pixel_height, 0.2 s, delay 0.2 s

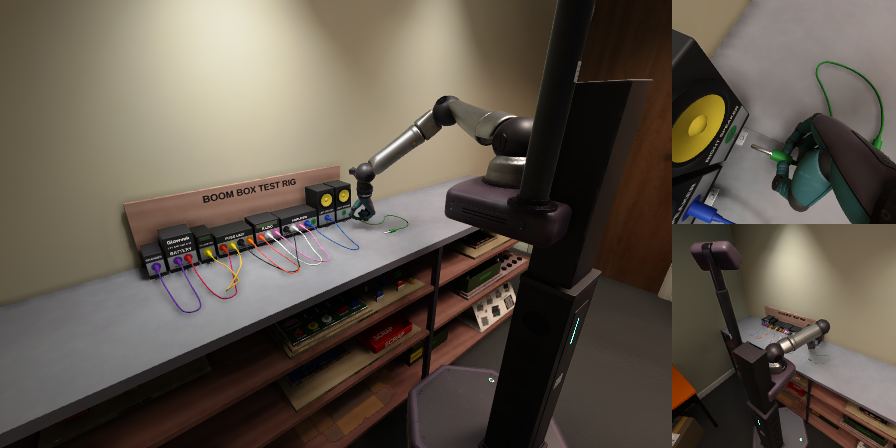R 62 485 1217, -56 83 2, 71 47 52, 2, tips 18 35 106, 18 57 108, 7 46 62, -10 44 55, -22 43 50. Base. Camera 515, -1 38 92, 100 3 0

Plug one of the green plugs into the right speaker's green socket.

R353219030500500500498t502513493i503487492m500500499r500500499l500500499 B500500500
